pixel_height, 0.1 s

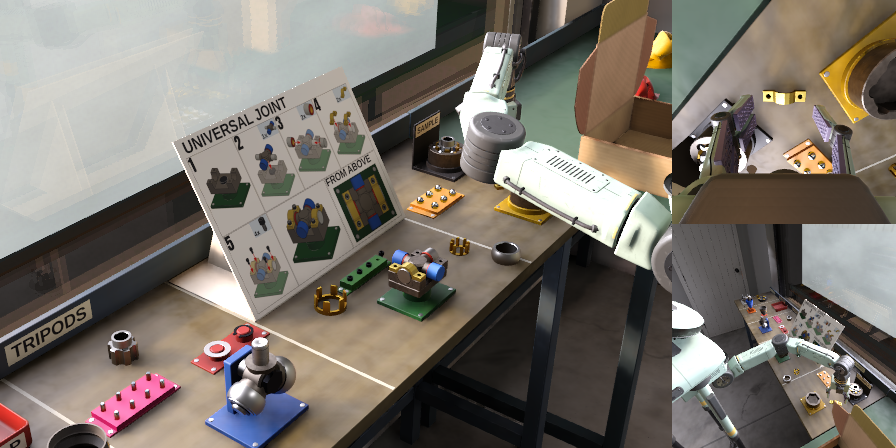R 327 830 1743, 0 100 0, 21 0 -98, 75. Base. Camera 876, 0 49 87, 100 0 0

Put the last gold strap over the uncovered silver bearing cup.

R491165042
